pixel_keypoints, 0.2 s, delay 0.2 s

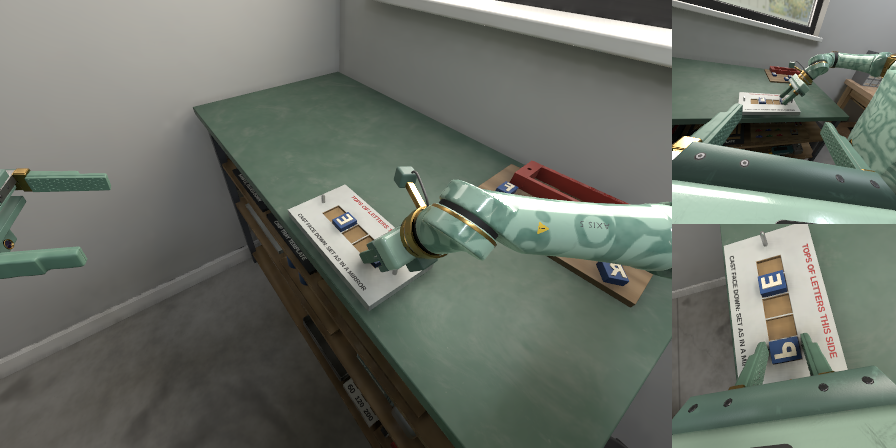R 76 45 506, -33 24 91, 82 -41 40, 46. L -276 -10 314, 93 -7 36, 30 70 -65, 110. Base. Camera 433, 0 -69 -72

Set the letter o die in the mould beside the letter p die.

R586506472 L115497500 B500500500
